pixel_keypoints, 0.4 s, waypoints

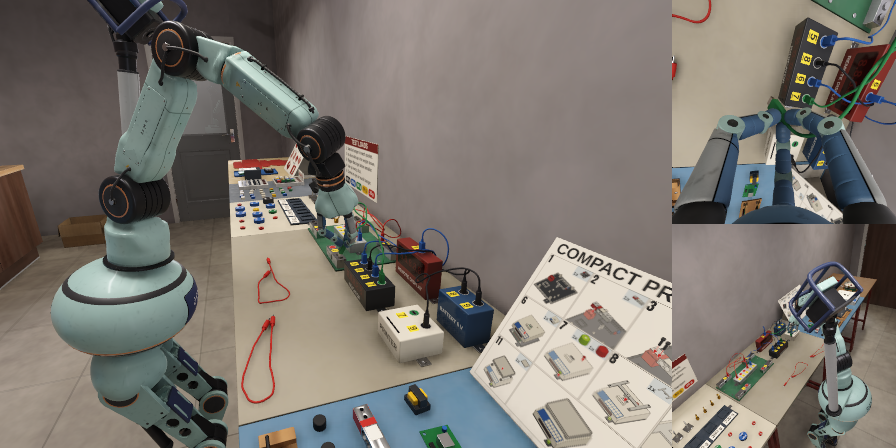R 22 38 822, 20 81 55, 98 -21 -5, 5, tips 0 -13 146, 9 4 146, -9 4 146. Base. Camera 499, -1 -94 -33

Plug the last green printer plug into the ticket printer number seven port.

R528458415554525397561517399t500504498i492497496m507497496 B500500500
